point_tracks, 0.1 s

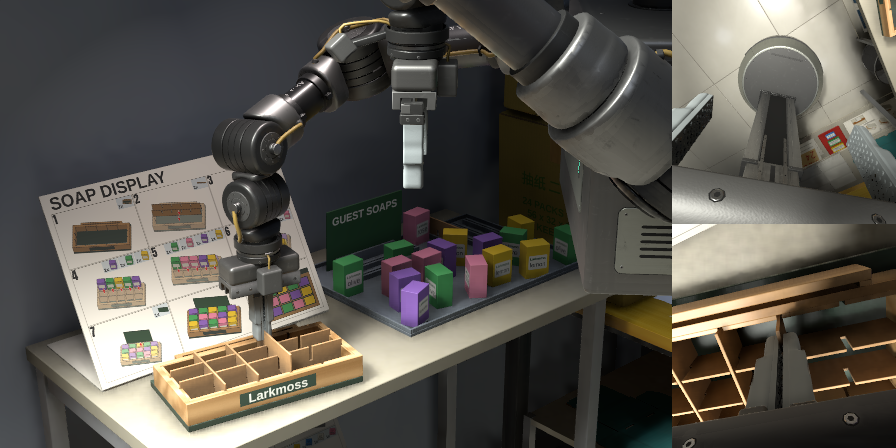R -110 158 1663, 2 93 37, 87 -19 45, 2. L 90 -72 1261, 2 93 36, 11 -36 93, 110. Base. Camera 821, -2 -93 -36
0: (257.7, 255.3, 1.618)
1: (254.4, 331.1, 1.658)
2: (267.6, 327.7, 1.668)
10: (415.5, 53.9, 1.218)
11: (417.3, 141.9, 1.321)
12: (412.1, 177.8, 1.201)
base: (0.000, 0.000, 0.000)

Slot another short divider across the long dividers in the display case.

0: (257.8, 259.8, 1.621)
1: (255.1, 335.3, 1.661)
2: (267.2, 332.1, 1.670)
10: (415.2, 54.0, 1.217)
11: (417.2, 142.0, 1.321)
12: (411.9, 177.9, 1.201)
